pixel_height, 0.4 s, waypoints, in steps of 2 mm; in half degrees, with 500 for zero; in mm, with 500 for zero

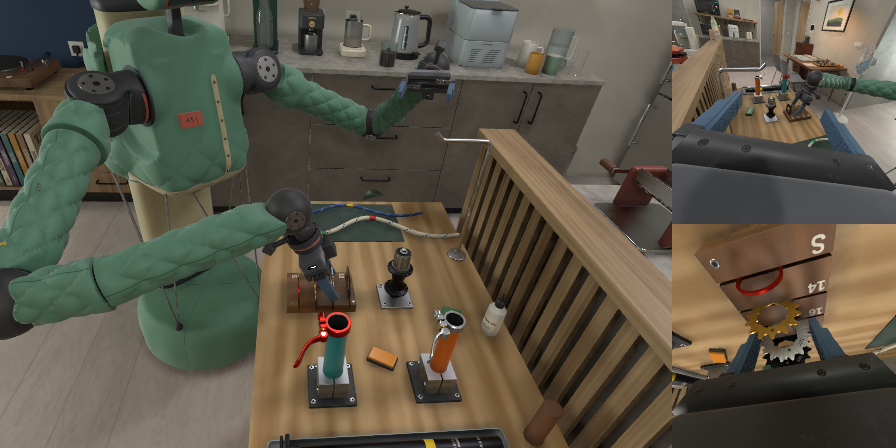R 34 643 662, 44 90 3, -8 0 100, 67. L 249 352 1055, -29 7 -95, -95 12 30, 110. Camera 1468, 4 59 81, 100 -7 0

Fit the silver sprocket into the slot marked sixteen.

R330283411500500500483 L423094558500500500500
